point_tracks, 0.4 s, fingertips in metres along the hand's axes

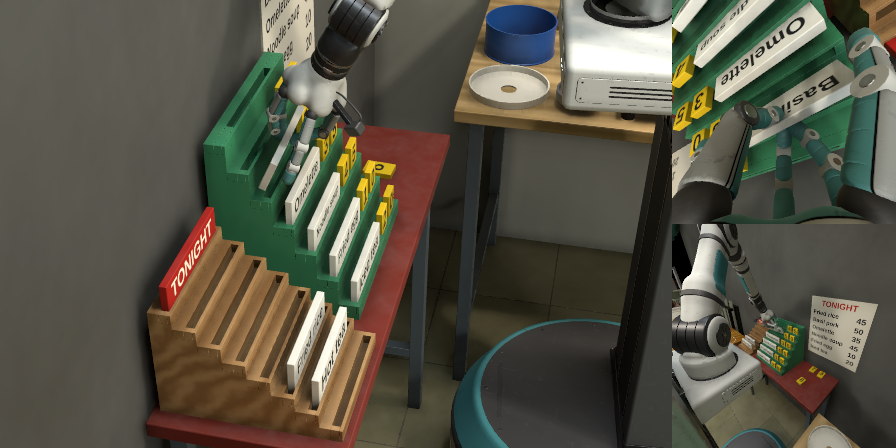R -77 -144 1777, -43 61 67, -87 -48 -13, 10, tips 0 -14 146, 93 -31 143, 7 10 147, -7 10 146, -93 -31 143. Base. Camera 1191, -1 -82 -58
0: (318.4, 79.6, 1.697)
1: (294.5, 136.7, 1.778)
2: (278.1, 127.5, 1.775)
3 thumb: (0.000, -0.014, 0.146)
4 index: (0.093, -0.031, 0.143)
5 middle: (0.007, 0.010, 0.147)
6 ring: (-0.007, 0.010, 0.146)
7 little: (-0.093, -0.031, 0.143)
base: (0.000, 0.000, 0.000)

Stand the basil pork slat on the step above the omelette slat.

0: (316.8, 83.4, 1.694)
1: (293.6, 138.5, 1.778)
2: (282.3, 132.7, 1.776)
3 thumb: (0.000, -0.008, 0.143)
4 index: (0.094, -0.031, 0.143)
5 middle: (0.005, 0.005, 0.144)
6 ring: (-0.005, 0.006, 0.144)
7 little: (-0.094, -0.031, 0.143)
